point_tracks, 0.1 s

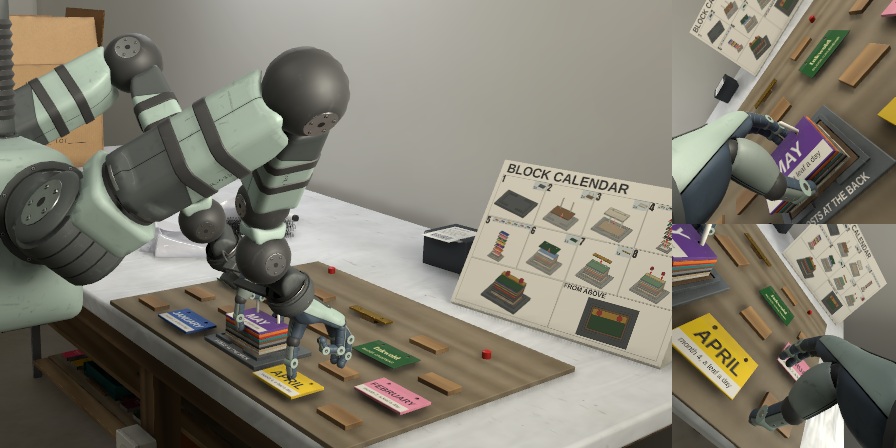R -28 196 1244, -3 97 25, 79 -13 60, 66, tips 12 0 104, 20 78 105, 5 79 105, -8 34 55. L -122 153 1432, -4 96 27, -79 14 -60, 59, tips 13 -3 104, 20 -74 105, 5 -75 105, -8 -35 49. Base. Camera 566, 4 -97 -25
0: (316.6, 281.7, 1.214)
1: (289.2, 371.0, 1.218)
2: (339.0, 356.9, 1.270)
3: (0.012, 0.000, 0.104)
4: (0.020, 0.078, 0.105)
5: (0.005, 0.079, 0.105)
6: (-0.008, 0.034, 0.055)
10: (259.7, 246.8, 1.399)
11: (237.7, 323.5, 1.408)
12: (278.9, 313.5, 1.455)
13: (0.013, -0.003, 0.104)
14: (0.020, -0.074, 0.105)
15: (0.005, -0.075, 0.105)
16: (-0.008, -0.035, 0.049)
base: (0.000, 0.000, 0.000)

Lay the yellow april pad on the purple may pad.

0: (316.5, 281.6, 1.214)
1: (289.1, 370.9, 1.218)
2: (338.9, 356.9, 1.270)
4: (0.020, 0.079, 0.105)
10: (259.8, 246.7, 1.399)
11: (235.6, 323.9, 1.405)
12: (280.9, 313.0, 1.458)
13: (0.013, 0.000, 0.104)
14: (0.020, -0.079, 0.105)
15: (0.005, -0.079, 0.105)
16: (-0.008, -0.034, 0.053)
